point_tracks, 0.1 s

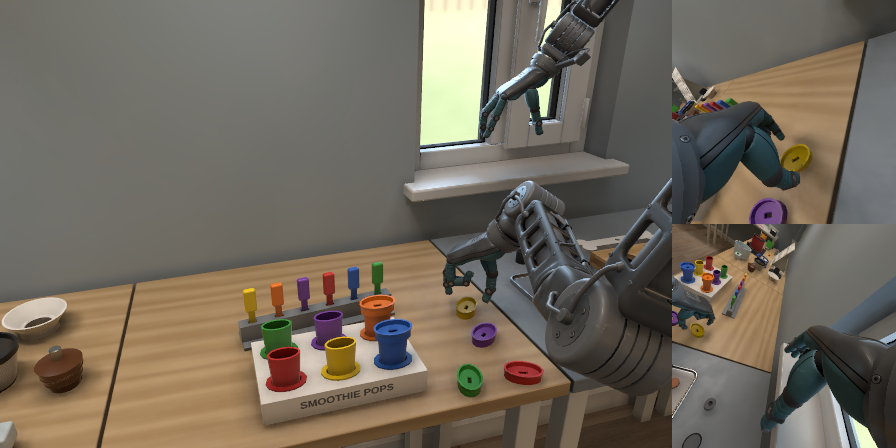R 396 -209 1131, 4 92 40, -100 3 2, 96, tips 15 -12 123, 21 106 124, 4 106 125, -13 107 122. L 256 133 982, 4 92 38, 88 15 -45, 37, tips 15 -11 124, 15 -83 126, 6 -44 74, -10 -40 66. Base. Camera 568, -4 -92 -40
0: (517.3, 74.7, 1.084)
1: (537.7, 129.1, 1.130)
2: (485.7, 131.0, 1.133)
3: (0.015, -0.012, 0.123)
4: (0.021, 0.106, 0.124)
5: (0.004, 0.106, 0.125)
6: (-0.013, 0.107, 0.122)
10: (470.4, 234.8, 0.936)
11: (481.2, 294.3, 0.969)
12: (451.8, 288.1, 0.995)
13: (0.015, -0.011, 0.124)
14: (0.015, -0.083, 0.126)
15: (0.006, -0.044, 0.074)
16: (-0.010, -0.040, 0.066)
base: (0.000, 0.000, 0.000)

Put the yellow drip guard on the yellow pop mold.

0: (517.2, 74.7, 1.084)
1: (537.5, 129.0, 1.131)
2: (485.6, 130.9, 1.133)
10: (470.4, 235.9, 0.936)
11: (481.3, 295.4, 0.969)
12: (451.9, 289.1, 0.995)
16: (-0.010, -0.040, 0.065)
